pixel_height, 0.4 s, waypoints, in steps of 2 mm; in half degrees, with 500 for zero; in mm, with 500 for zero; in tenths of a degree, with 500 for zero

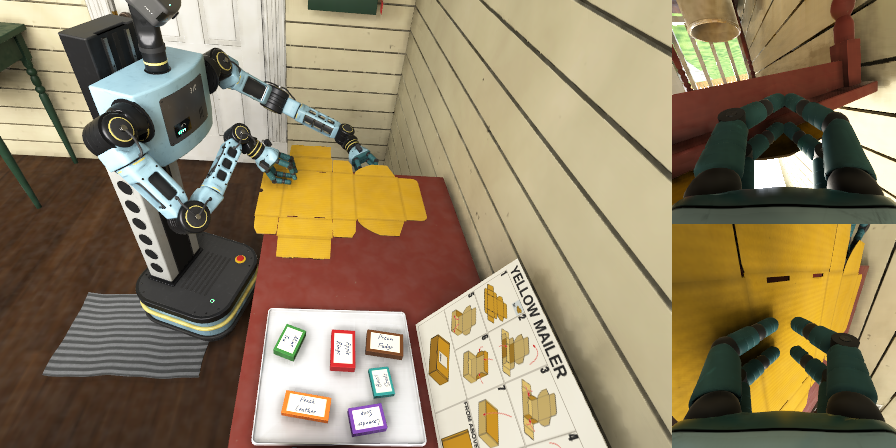R -95 790 1040, 75 66 2, 66 -75 0, 12, tips 19 -13 130, 19 15 131, -19 15 131, -19 -13 130. L 203 848 1153, 49 24 -84, 87 -22 45, 0, tips 19 7 130, 19 -6 130, -19 -7 131, -19 6 131. Base. Camera 1594, 5 69 72, 100 -8 0

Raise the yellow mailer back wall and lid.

R290177397499500501523t499477504i500500500m500500500r500475504 L374166392499502472500t500498499i500503498m500503498r500497498 B500500500
